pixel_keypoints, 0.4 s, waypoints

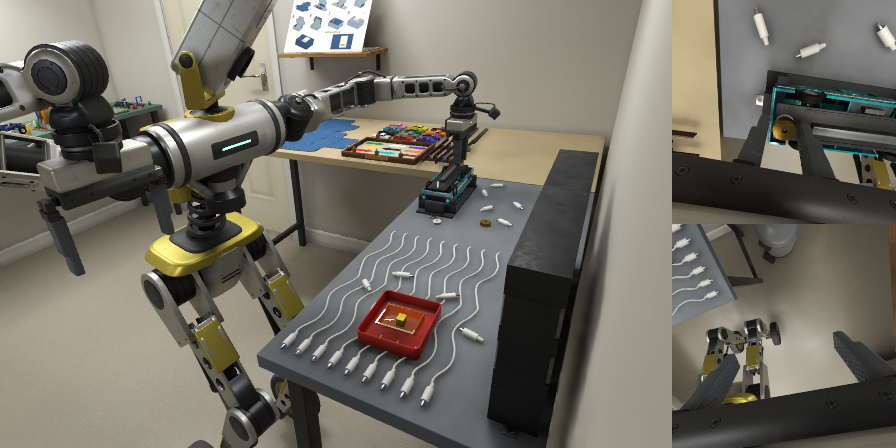R -272 25 553, 7 89 45, -63 39 -68, 110. L 362 -193 1259, 7 89 45, -59 40 -70, 34. Base. Camera 510, -7 -89 -45

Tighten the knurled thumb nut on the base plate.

R259393500 L625339500616401512628398489 B500500500
